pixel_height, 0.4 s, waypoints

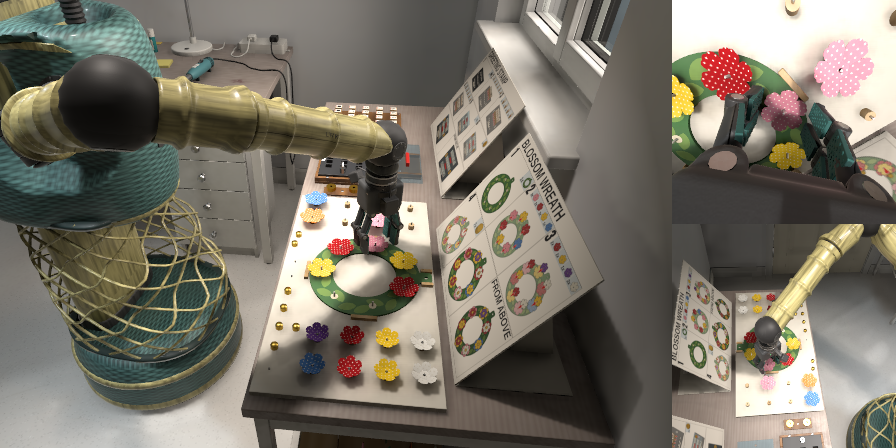R 91 651 789, -1 100 0, 91 1 42, 61. Camera 694, 0 61 79, 100 0 0

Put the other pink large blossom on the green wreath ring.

R377218072500505500500
